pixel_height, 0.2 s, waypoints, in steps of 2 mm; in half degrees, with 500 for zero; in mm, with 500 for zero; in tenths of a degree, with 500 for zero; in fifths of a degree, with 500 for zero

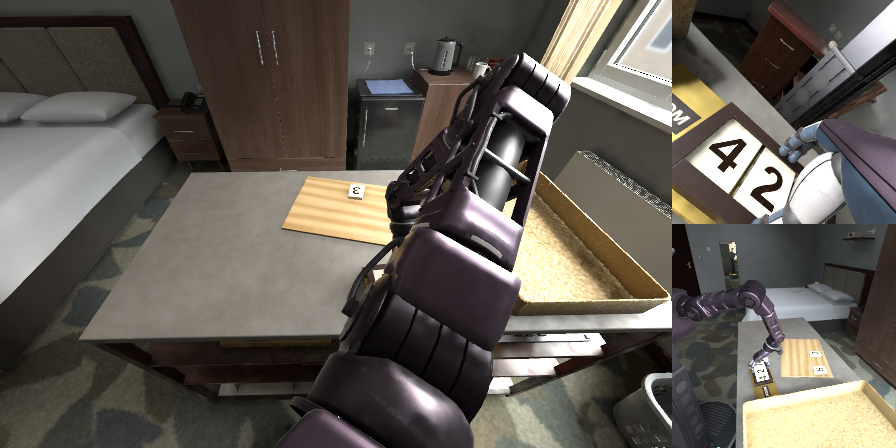R 172 523 333, 0 100 0, 11 0 -99, 65, tips 12 1 104, 20 78 105, 6 78 104, -8 33 55, -18 33 50. Base. Head -62 46. Camera 1380, 0 72 70, 100 0 0

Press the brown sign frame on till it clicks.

R404277421501500500499t500500500i500500500m500500500r500500500l500500500 B500500500
